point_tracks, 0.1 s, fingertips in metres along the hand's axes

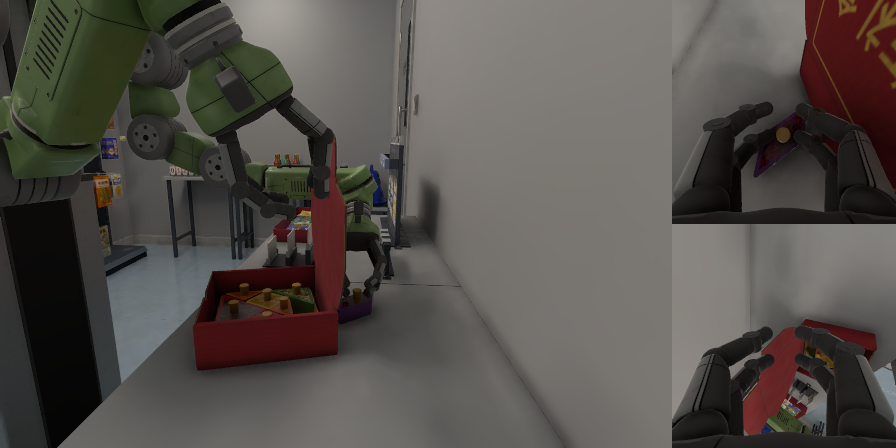R -40 -34 387, 44 76 48, -85 52 -5, 24, tips 18 -20 146, 18 20 147, -18 20 147, -18 -20 146. L 39 114 675, -3 81 -58, -100 -1 4, 24, tips 18 20 146, 18 -20 147, -18 -20 146, -18 20 146. Base. Camera 1083, 1 -97 -23
0: (233.8, 84.6, 0.329)
1: (315.5, 180.5, 0.388)
2: (280.2, 201.6, 0.385)
3 thumb: (0.018, -0.020, 0.146)
4 index: (0.018, 0.020, 0.147)
5 middle: (-0.018, 0.020, 0.147)
6 ring: (-0.018, -0.020, 0.146)
10: (355.8, 231.3, 0.745)
11: (344.0, 284.3, 0.675)
12: (367.9, 284.8, 0.674)
13 thumb: (0.018, 0.020, 0.146)
14 index: (0.018, -0.020, 0.147)
15 middle: (-0.018, -0.020, 0.146)
16 ring: (-0.018, 0.020, 0.146)
base: (0.000, 0.000, 0.000)

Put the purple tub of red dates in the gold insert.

0: (234.1, 84.7, 0.329)
1: (315.7, 180.5, 0.388)
2: (280.4, 201.7, 0.386)
4 index: (0.018, 0.020, 0.146)
5 middle: (-0.018, 0.021, 0.147)
10: (355.9, 231.2, 0.745)
11: (346.4, 284.3, 0.675)
12: (365.6, 284.7, 0.674)
13 thumb: (0.018, 0.016, 0.146)
14 index: (0.018, -0.015, 0.147)
15 middle: (-0.018, -0.016, 0.146)
16 ring: (-0.018, 0.016, 0.146)
